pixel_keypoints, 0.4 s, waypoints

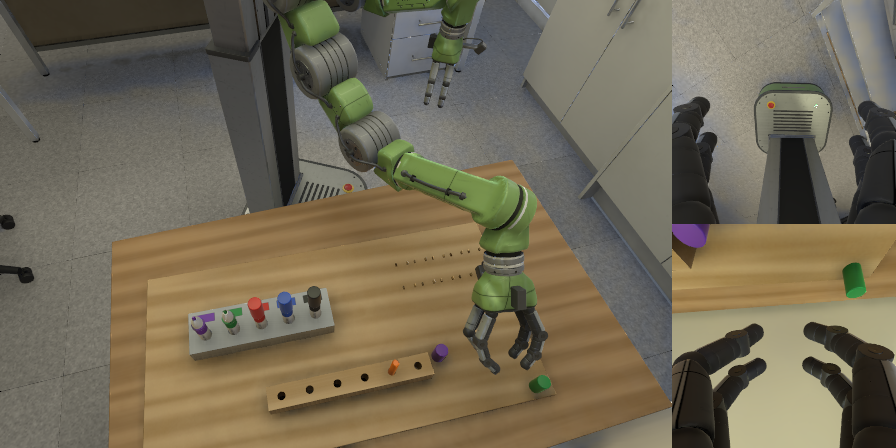R 277 219 699, 8 98 18, 99 -10 11, 35, tips 18 -25 146, 18 25 146, -18 26 146, -18 -26 146. L 276 -381 1154, -2 55 84, -26 81 -53, 126, tips 18 74 147, 18 -74 147, -18 -74 147, -18 74 147. Base. Camera 831, 2 -55 -84

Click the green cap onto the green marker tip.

R698630553699734543725715552t500500500i500500500m500500500r500500500 L611230500596316500604265500 B500500500
